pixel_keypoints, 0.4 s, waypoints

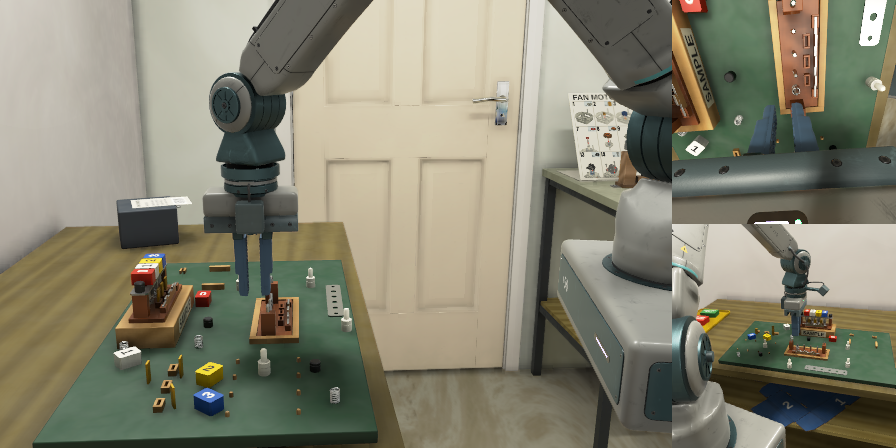R -101 75 807, 1 97 25, 100 -2 6, 16. Base. Camera 354, 0 -97 -25

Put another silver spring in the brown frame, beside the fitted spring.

R359474460347619462382618462 B500500500
